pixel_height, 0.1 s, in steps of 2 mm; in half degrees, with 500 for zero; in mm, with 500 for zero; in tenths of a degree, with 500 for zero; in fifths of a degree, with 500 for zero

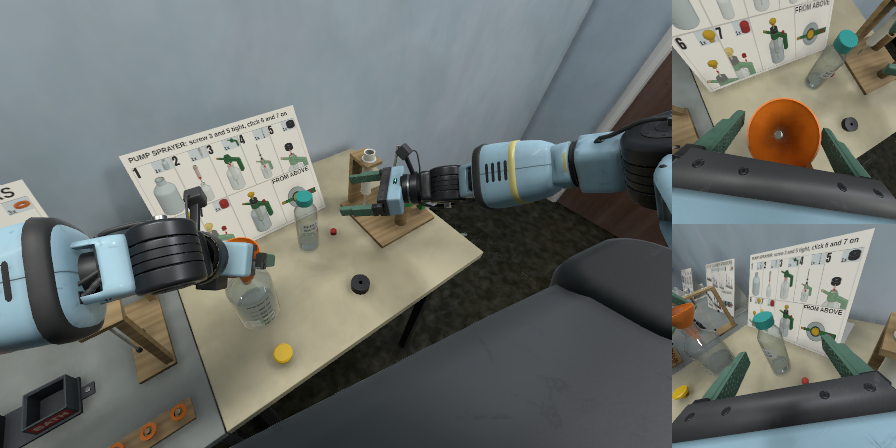R 34 448 504, -93 31 21, 22 -2 98, 100. L -174 427 307, 4 82 57, 100 -1 -6, 104. Base. Head -24 47. Camera 1384, 0 74 68, 100 0 0

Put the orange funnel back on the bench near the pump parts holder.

R350193468500500500500 L238258478500500500497 E500500
